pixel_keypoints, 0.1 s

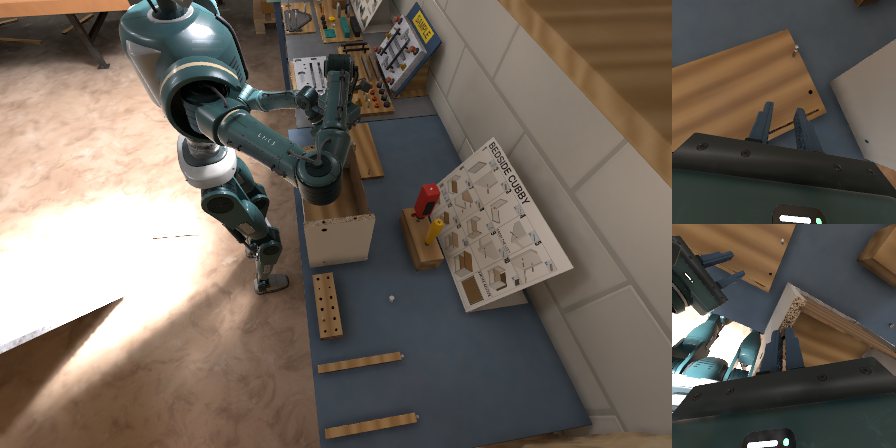R 8 -247 896, 0 54 84, 75 55 -36, 6. L 11 -272 1126, 51 65 57, -45 76 -47, 30. Base. Camera 1712, 1 -53 -85

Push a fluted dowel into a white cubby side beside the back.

R502319504499371502504375506 L485346500
